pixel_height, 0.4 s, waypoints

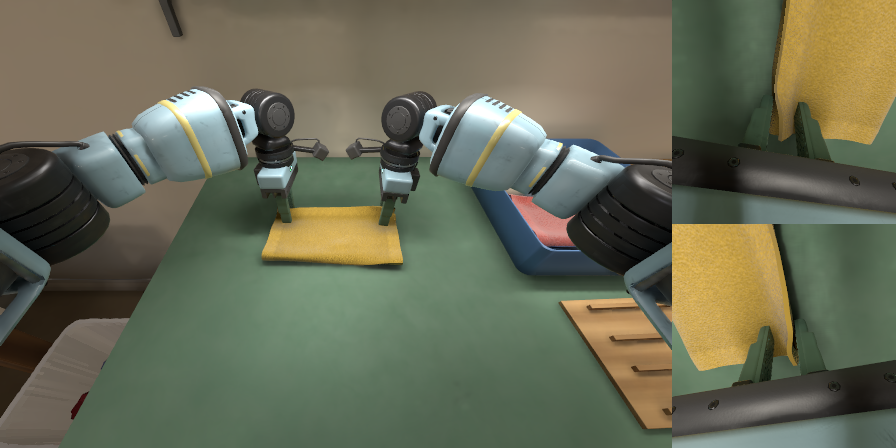R 104 394 381, -8 99 -13, 9 14 99, 24. L -106 394 390, 5 99 -15, -8 -15 -99, 24. Base. Head 0 48. Camera 414, 0 74 67, 100 0 0

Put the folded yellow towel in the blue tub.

R383217018500500500492 L286214018500499500493
